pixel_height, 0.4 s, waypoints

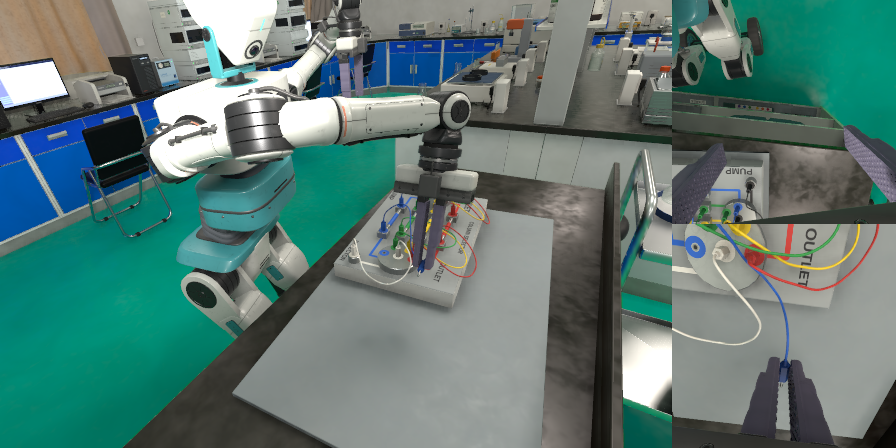R 125 411 520, -15 95 -28, 87 0 -49, 11. L 33 252 1143, 0 100 0, 31 0 95, 128. Base. Camera 558, -4 52 85, 100 8 0

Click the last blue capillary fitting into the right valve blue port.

R410232183513565487489 L353096305 B500500500
